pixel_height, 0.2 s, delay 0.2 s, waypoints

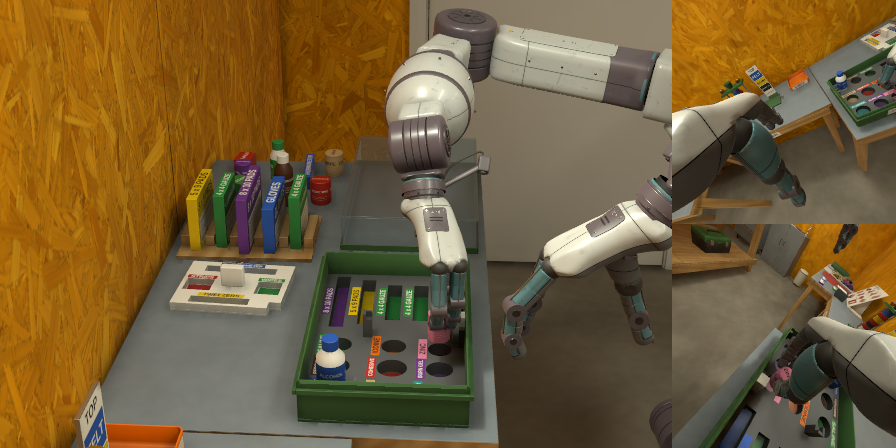R 141 819 1375, 0 100 -1, 7 -1 -100, 23, tips 22 34 153, 29 76 155, 5 80 154. L 257 640 1019, 0 100 0, 100 0 5, 119, tips 21 14 152, 30 -130 154, 6 -130 154. Base. Camera 913, -1 44 90, 100 2 0

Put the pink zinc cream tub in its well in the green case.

R444315086500500500485t501510498i500493498m500496499 L578333273 B500500500
